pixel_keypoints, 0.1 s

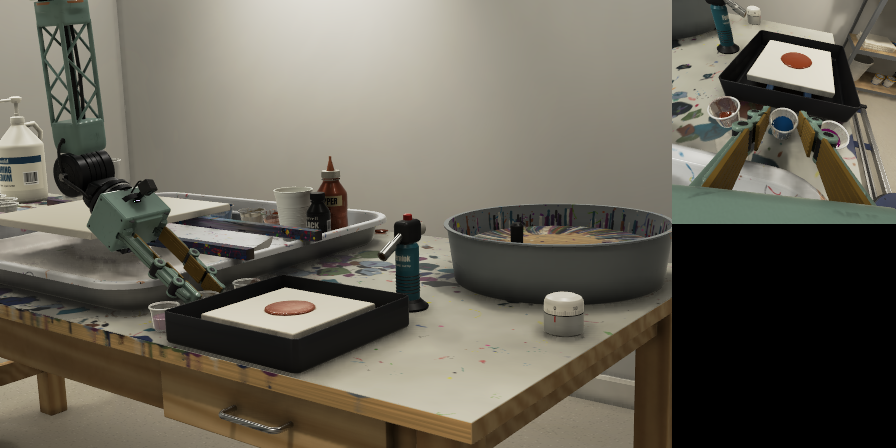R -242 116 1657, 70 64 -33, -55 17 -82, 51. Base. Camera 1236, -4 -98 -18

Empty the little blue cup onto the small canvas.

R322525499376583498351596500 B500500500
